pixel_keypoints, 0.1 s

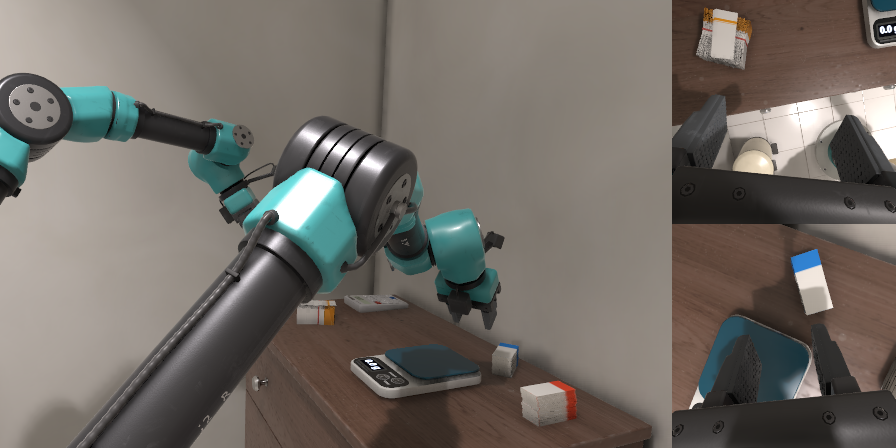R 247 160 973, 31 73 61, 82 12 -55, 47. L -155 22 1158, 53 84 15, 7 13 -99, 94. Camera 1353, 4 -99 -13

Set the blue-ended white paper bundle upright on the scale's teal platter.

R645566516632623523680637513 L395443500425520500428508500
